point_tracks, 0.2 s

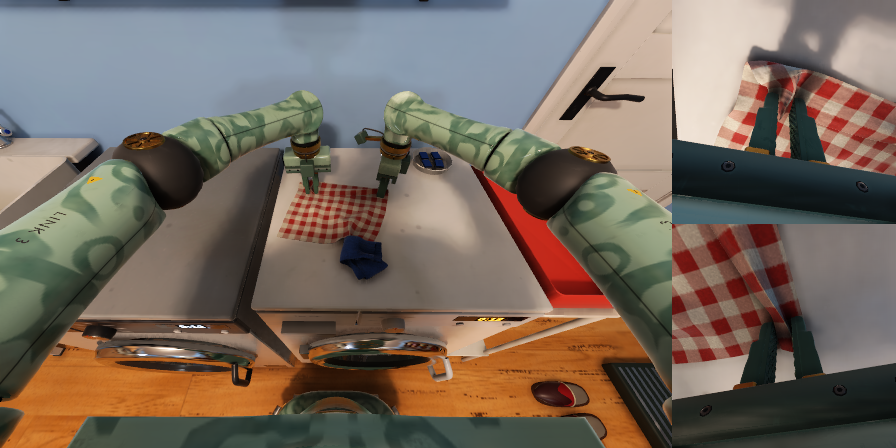R 128 -94 625, -6 63 77, 26 -74 62, 16. L -68 -99 630, 1 62 78, 100 -4 1, 13. Base. Head 0 52. Camera 1297, 0 -62 -78
0: (391.8, 151.5, 0.532)
1: (379.9, 193.5, 0.614)
2: (381.5, 185.3, 0.636)
10: (306.0, 150.2, 0.536)
11: (316.6, 187.5, 0.630)
12: (305.0, 187.9, 0.630)
base: (0.000, 0.000, 0.000)
head: (0.001, 0.902)

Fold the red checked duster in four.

0: (391.6, 151.7, 0.535)
1: (379.8, 193.0, 0.618)
2: (381.3, 185.9, 0.637)
10: (306.5, 151.6, 0.539)
11: (316.4, 188.6, 0.633)
12: (306.2, 188.9, 0.632)
head: (0.004, 0.902)
